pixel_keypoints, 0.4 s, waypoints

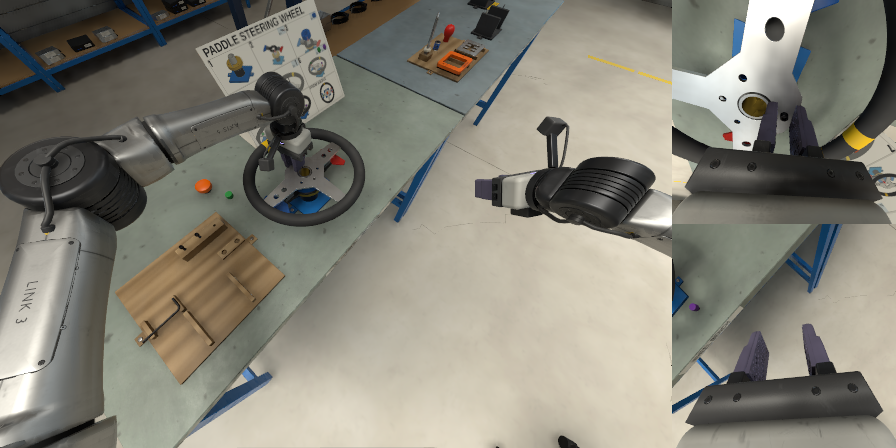R 329 -79 470, -13 -22 97, 98 -18 9, 44. L -109 -163 589, 0 45 89, -86 -46 23, 18. Base. Head 0 63. Camera 566, 0 -45 -89

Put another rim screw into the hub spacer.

L436340439440399450456406451 B500500500
